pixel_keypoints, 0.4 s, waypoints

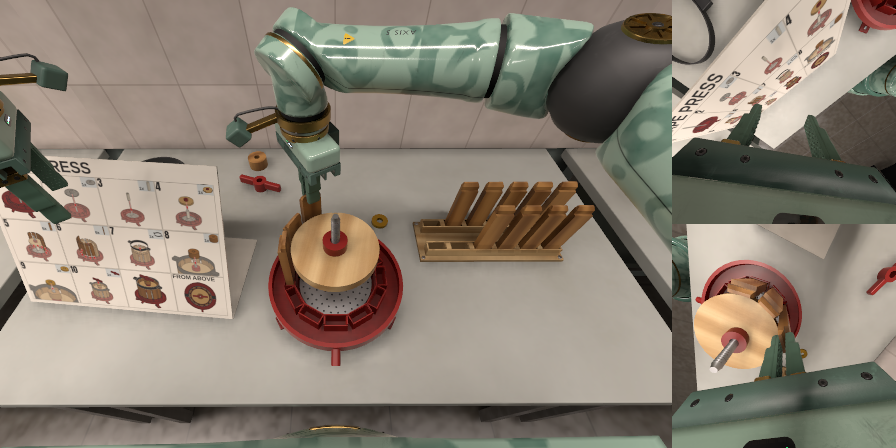R -42 -51 491, 0 61 79, -51 -68 53, 7. L -378 -37 403, 1 62 79, 53 66 -53, 61. Base. Head -1 52. Camera 1433, 0 -62 -79

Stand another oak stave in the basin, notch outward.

R469368520477463520471452512 L139337498222485499219430499 B500500500
